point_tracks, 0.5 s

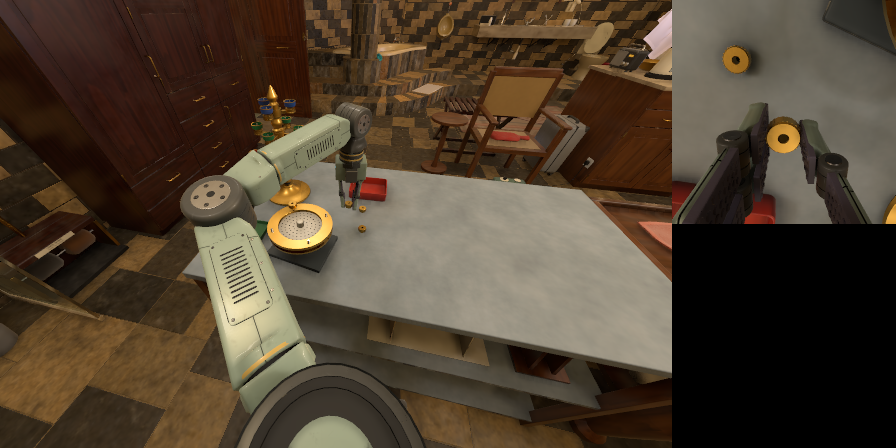R 40 -70 706, 0 72 69, -100 0 -1, 22. Base. Head -3 44. Camera 525, 0 -72 -69
0: (349.6, 166.5, 0.624)
1: (354.5, 200.6, 0.707)
2: (341.0, 200.7, 0.706)
base: (0.000, 0.000, 0.000)
head: (-0.055, 0.766)

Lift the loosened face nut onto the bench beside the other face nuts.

0: (350.0, 184.6, 0.671)
1: (350.9, 215.7, 0.750)
2: (346.0, 213.3, 0.759)
head: (-0.056, 0.765)
